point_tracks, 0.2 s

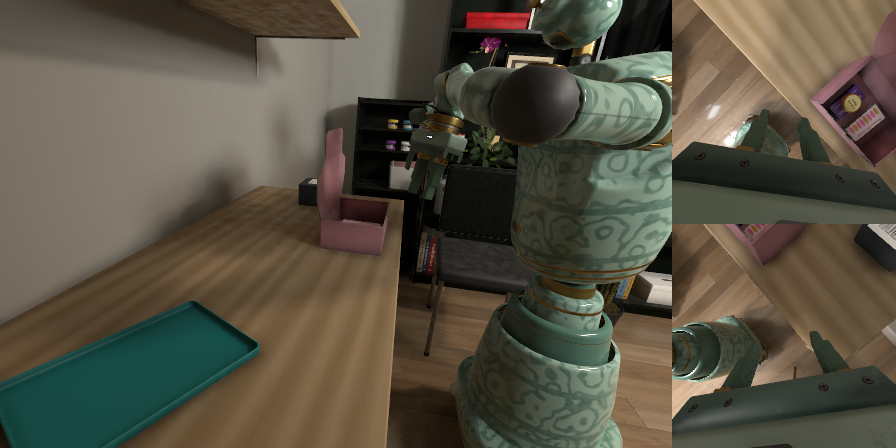R 283 -194 1182, -34 94 -5, -76 -25 60, 70. L 178 -70 720, -28 93 23, -38 -33 86, 41. Base. Camera 1109, 5 -94 -34
0: (428.9, 134.3, 1.189)
1: (429.6, 168.6, 1.156)
2: (405.8, 164.7, 1.209)
10: (440.3, 132.5, 0.692)
11: (411.7, 186.0, 0.746)
12: (428.9, 193.1, 0.694)
base: (0.000, 0.000, 0.000)

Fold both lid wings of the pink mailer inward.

0: (428.5, 134.3, 1.189)
1: (429.2, 168.6, 1.156)
2: (405.4, 164.7, 1.210)
10: (440.0, 132.4, 0.692)
11: (411.3, 185.8, 0.746)
12: (428.2, 193.0, 0.694)
